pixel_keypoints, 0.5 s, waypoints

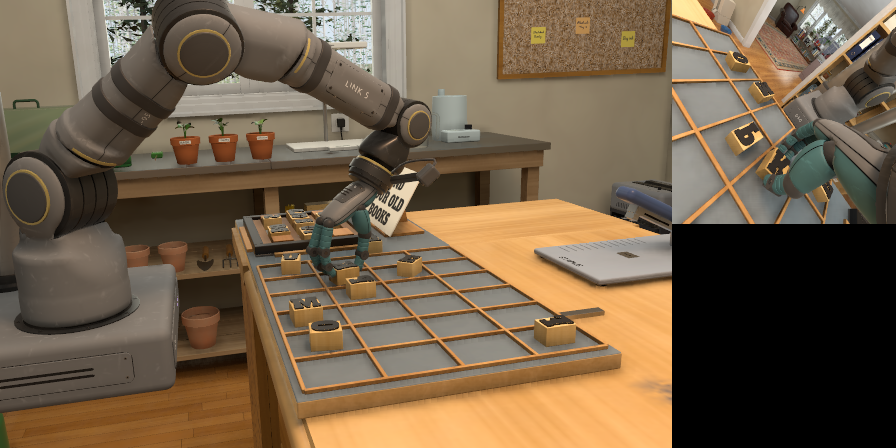R 10 57 843, 4 97 23, -89 14 -43, 29, tips 13 18 104, 18 60 105, 3 60 105. Base. Camera 297, -4 -97 -23

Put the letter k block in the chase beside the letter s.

R498372501512501498490506505t501513497i500491498m500495499 B500500500
